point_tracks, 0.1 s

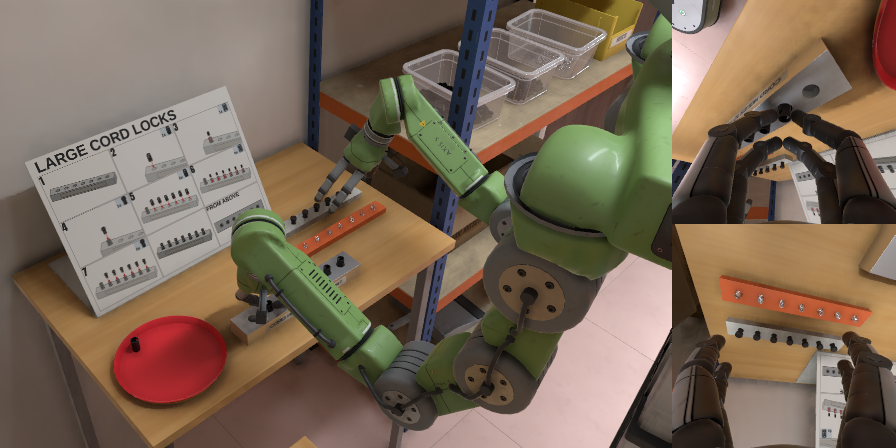R 20 -83 1417, -37 57 74, -53 52 -67, 126, tips 18 -74 147, 18 74 147, -18 74 147, -18 -74 147. L -120 126 1235, -2 40 92, -100 -5 0, 13, tips 18 15 146, 18 -14 146, -18 -9 146, -18 7 147. Base. Camera 943, 4 -77 -64
0: (368.4, 145.4, 1.328)
1: (362.7, 166.5, 1.466)
2: (325.8, 200.8, 1.368)
3: (0.018, -0.074, 0.147)
4: (0.018, 0.074, 0.147)
5: (-0.018, 0.074, 0.147)
6: (-0.018, -0.074, 0.147)
10: (264.0, 270.2, 1.125)
11: (259.4, 292.2, 1.235)
12: (277.9, 293.2, 1.235)
13: (0.018, 0.015, 0.146)
14: (0.018, -0.014, 0.146)
15: (-0.018, -0.009, 0.146)
16: (-0.018, 0.007, 0.147)
base: (0.000, 0.000, 0.000)

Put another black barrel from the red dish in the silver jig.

10: (263.6, 269.6, 1.123)
11: (256.6, 291.5, 1.233)
12: (280.1, 292.7, 1.233)
13: (0.018, 0.021, 0.146)
14: (0.018, -0.020, 0.146)
15: (-0.018, -0.018, 0.146)
16: (-0.018, 0.017, 0.147)
